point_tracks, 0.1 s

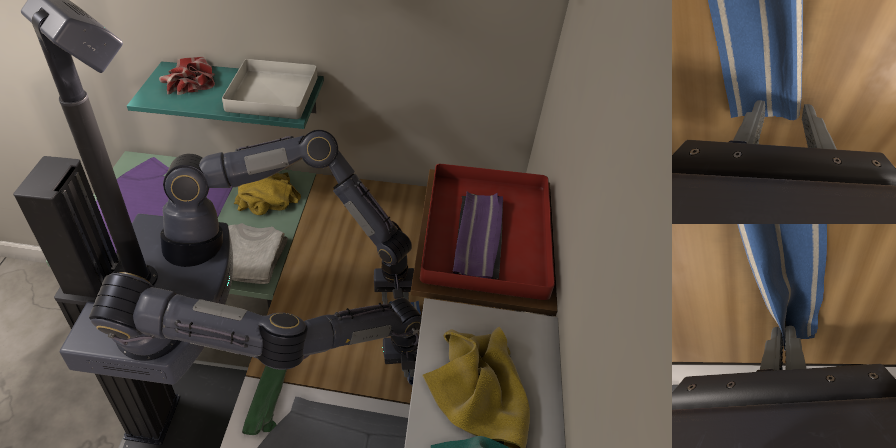R 184 370 1571, 14 71 69, 99 -9 -10, 3. L 166 219 1742, 8 71 70, -100 1 9, 43. Base. Camera 2154, -2 -71 -70
0: (405.3, 342.8, 1.488)
1: (403.3, 370.6, 1.572)
2: (412.7, 369.9, 1.570)
10: (393.9, 273.3, 1.658)
11: (383.0, 301.6, 1.745)
12: (405.8, 301.5, 1.739)
base: (0.000, 0.000, 0.000)

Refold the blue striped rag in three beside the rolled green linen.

0: (405.3, 342.8, 1.488)
1: (403.9, 370.6, 1.572)
2: (412.2, 370.0, 1.570)
10: (393.9, 273.2, 1.658)
11: (383.5, 301.6, 1.745)
12: (406.3, 301.4, 1.739)
